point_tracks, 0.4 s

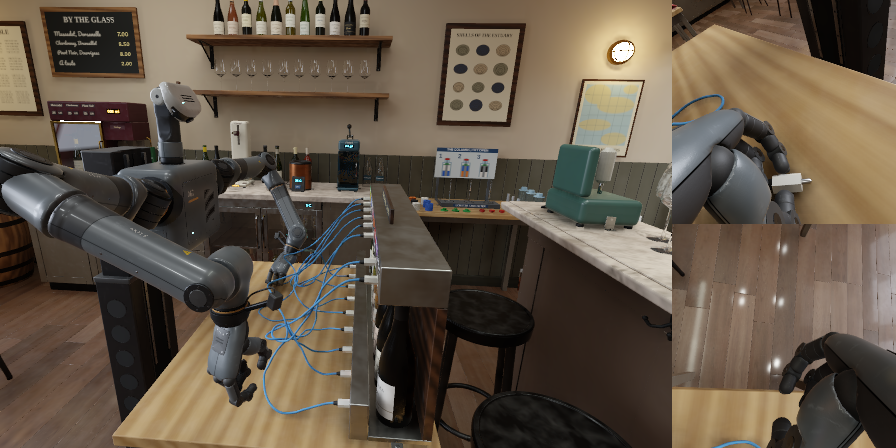R -145 283 653, 36 64 67, -47 75 -46, 12, tips 17 26 108, 26 66 109, 6 44 75, -13 40 66. L -242 240 1417, -19 88 43, 36 -35 87, 6, tips 17 -30 107, 25 -62 108, 6 -43 72, -13 -40 64. Base. Camera 636, 2 -96 -28
0: (218.8, 350.2, 0.572)
1: (261.6, 368.2, 0.660)
2: (251.7, 384.7, 0.645)
3: (0.017, 0.026, 0.108)
4: (0.026, 0.066, 0.109)
5: (0.006, 0.044, 0.075)
6: (-0.013, 0.040, 0.066)
10: (278.3, 257.8, 1.365)
11: (276.3, 281.3, 1.428)
12: (273.0, 284.6, 1.406)
13: (0.017, -0.030, 0.107)
14: (0.025, -0.062, 0.108)
15: (0.006, -0.043, 0.072)
16: (-0.013, -0.040, 0.064)
base: (0.000, 0.000, 0.000)

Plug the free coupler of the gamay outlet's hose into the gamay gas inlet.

0: (218.7, 350.3, 0.572)
1: (261.6, 368.3, 0.660)
2: (251.7, 384.7, 0.645)
3: (0.018, 0.026, 0.108)
4: (0.026, 0.066, 0.108)
5: (0.006, 0.044, 0.074)
6: (-0.013, 0.041, 0.066)
10: (278.1, 253.0, 1.359)
11: (276.4, 276.5, 1.425)
12: (272.4, 280.3, 1.397)
13: (0.017, -0.027, 0.107)
14: (0.026, -0.066, 0.109)
15: (0.006, -0.043, 0.075)
16: (-0.013, -0.040, 0.067)
